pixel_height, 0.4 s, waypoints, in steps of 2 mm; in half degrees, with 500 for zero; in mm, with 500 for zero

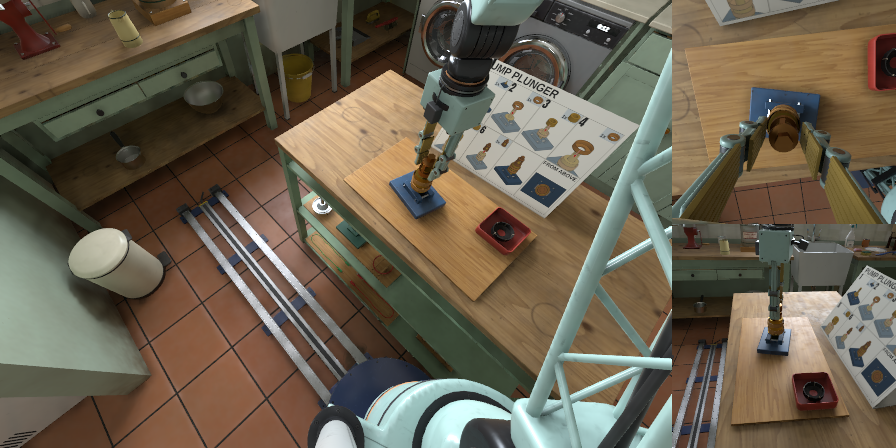R 252 603 532, 0 100 0, 43 0 -90, 52. Camera 1578, 0 87 50, 100 0 0

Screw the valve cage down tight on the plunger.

R428163487500501500477
